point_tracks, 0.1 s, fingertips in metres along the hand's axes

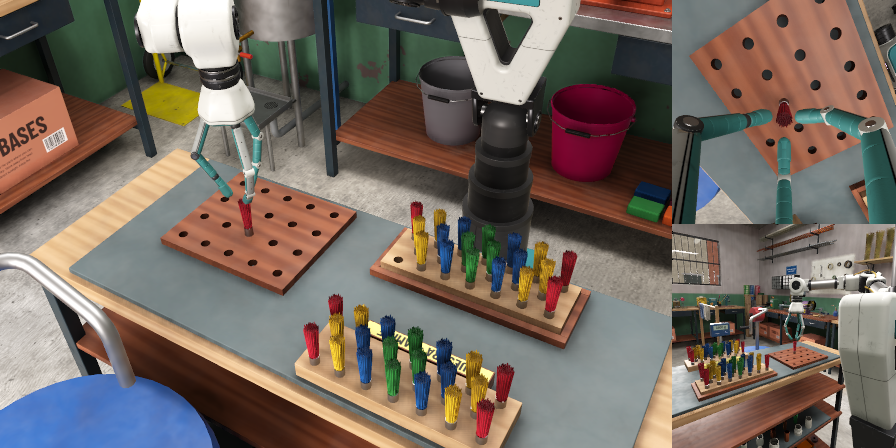R -157 -55 1173, 6 77 63, 100 -2 -7, 29, tips 0 -21 199, 18 10 199, -18 11 199. Base. Camera 1659, -6 -77 -63
0: (229.2, 127.7, 1.097)
1: (226.0, 190.0, 1.175)
2: (255.2, 189.3, 1.171)
3 thumb: (0.000, -0.021, 0.199)
4 index: (0.018, 0.010, 0.199)
5 middle: (-0.018, 0.011, 0.199)
base: (0.000, 0.000, 0.000)

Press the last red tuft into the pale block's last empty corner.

0: (229.5, 128.7, 1.099)
1: (225.8, 190.8, 1.177)
2: (255.1, 190.2, 1.173)
